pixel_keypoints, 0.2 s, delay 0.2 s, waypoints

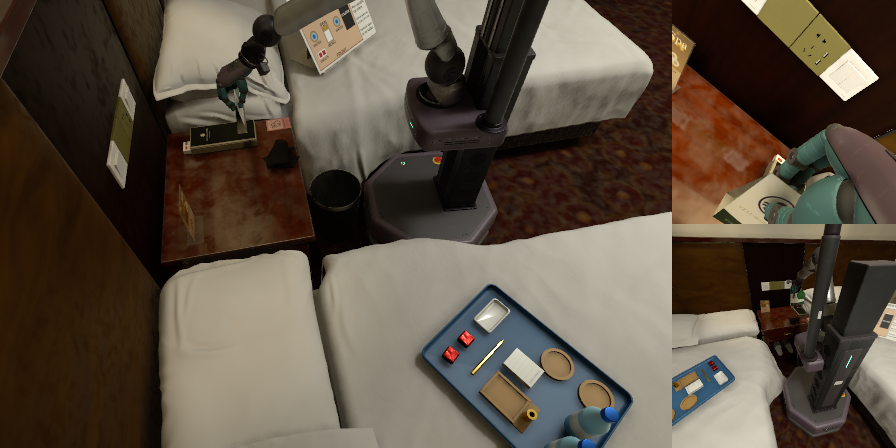R -293 -349 1204, -5 56 83, -97 16 -17, 5, tips 16 34 125, 24 55 126, 7 54 126, -10 41 58, -22 41 52. Base. Camera 1546, -1 -59 -80

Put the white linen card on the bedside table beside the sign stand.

R350339488364387488358388489t501510497i499497499m499495498r500500500l501499500 B500500500
